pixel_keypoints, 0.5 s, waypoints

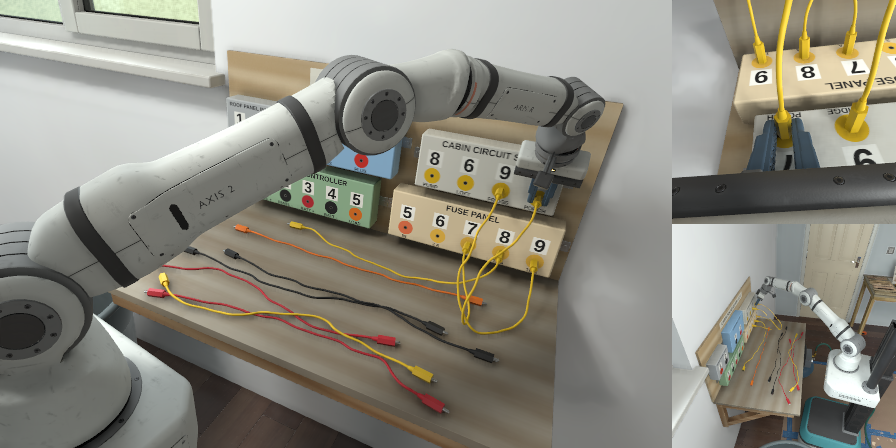R 395 -52 849, 15 57 81, -90 -26 36, 15. Camera 547, 6 -88 -48

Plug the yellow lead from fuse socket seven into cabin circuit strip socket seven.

R715398498706462503695459497
